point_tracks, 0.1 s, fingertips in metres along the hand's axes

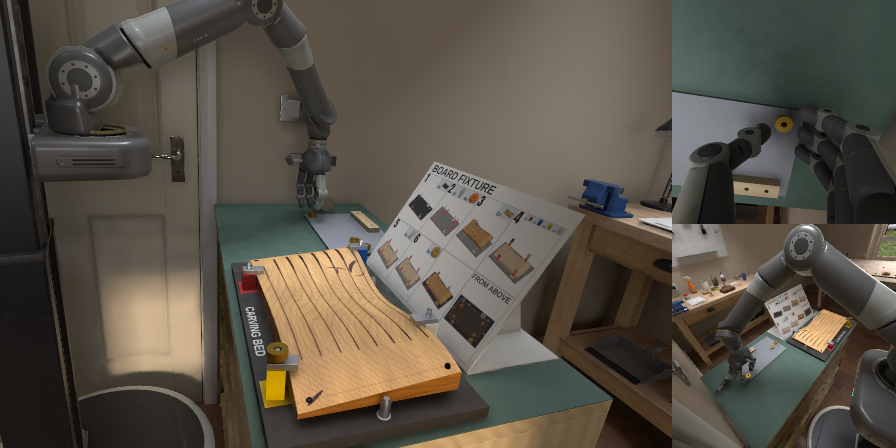R -72 -68 1295, -9 95 32, -40 -32 86, 35, tips 0 -30 176, 30 28 178, 0 28 178, -30 27 178. Base. Camera 407, 9 -94 -32
0: (315.2, 165.0, 1.257)
1: (315.5, 204.2, 1.271)
2: (309.7, 199.5, 1.318)
3 thumb: (0.000, -0.030, 0.176)
4 index: (0.030, 0.028, 0.178)
5 middle: (0.000, 0.028, 0.178)
6 ring: (-0.030, 0.027, 0.178)
base: (0.000, 0.000, 0.000)

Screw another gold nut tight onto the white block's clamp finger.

0: (314.7, 170.7, 1.263)
1: (315.1, 209.7, 1.277)
2: (309.3, 204.8, 1.324)
4 index: (0.030, 0.027, 0.178)
